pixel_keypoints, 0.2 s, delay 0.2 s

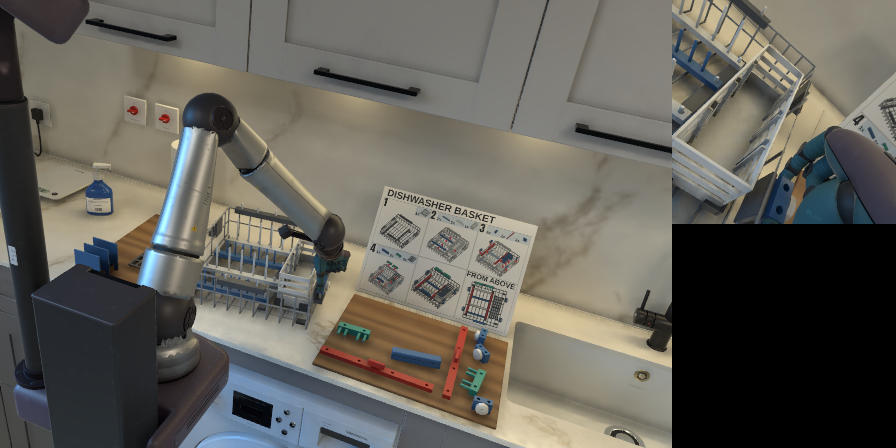R -33 143 1426, -11 87 47, 20 -45 87, 22, tips 15 22 124, 16 72 125, 6 45 62, -10 42 56, -22 41 51. Base. Camera 900, 13 -87 -47

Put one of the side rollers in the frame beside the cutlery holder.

R491532507484598511486589502t501514497i501487497m500499501r500500500l500500500
